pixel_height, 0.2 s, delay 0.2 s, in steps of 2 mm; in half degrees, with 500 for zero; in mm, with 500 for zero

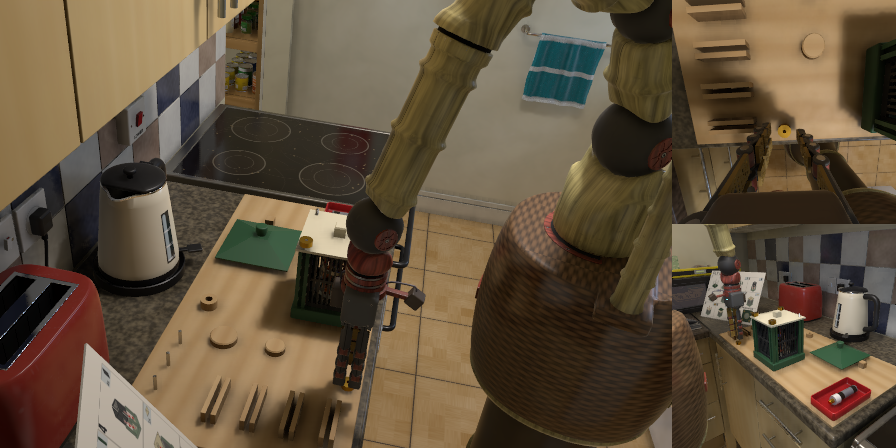R 105 763 764, -1 100 -1, 17 1 98, 40. Camera 1738, 6 54 84, 99 -11 0

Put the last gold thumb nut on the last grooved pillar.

R348376473500500500500
